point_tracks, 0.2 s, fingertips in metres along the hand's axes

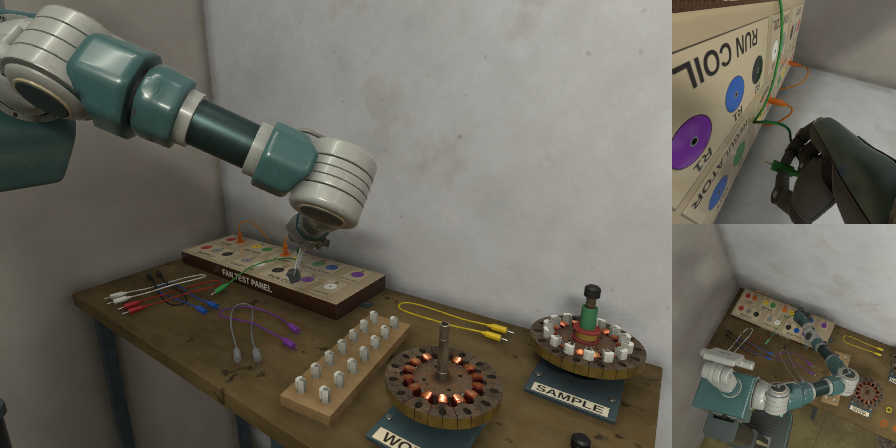R -41 44 1079, 54 21 82, -79 -21 57, 1, tips 17 34 106, 19 56 108, 6 45 62, -10 43 56, -22 42 51. Base. Camera 439, -3 -96 -28
0: (289.8, 231.3, 0.981)
1: (322.2, 241.2, 1.073)
2: (315.8, 239.2, 1.085)
3 thumb: (0.017, 0.034, 0.106)
4 index: (0.019, 0.056, 0.108)
5 middle: (0.006, 0.045, 0.062)
6 ring: (-0.010, 0.043, 0.056)
7 little: (-0.022, 0.042, 0.051)
base: (0.000, 0.000, 0.000)

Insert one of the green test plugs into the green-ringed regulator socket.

0: (289.8, 236.1, 0.984)
1: (322.1, 245.2, 1.076)
2: (316.2, 243.4, 1.088)
3 thumb: (0.019, 0.046, 0.099)
4 index: (0.021, 0.046, 0.102)
6 ring: (-0.010, 0.043, 0.055)
7 little: (-0.022, 0.042, 0.052)
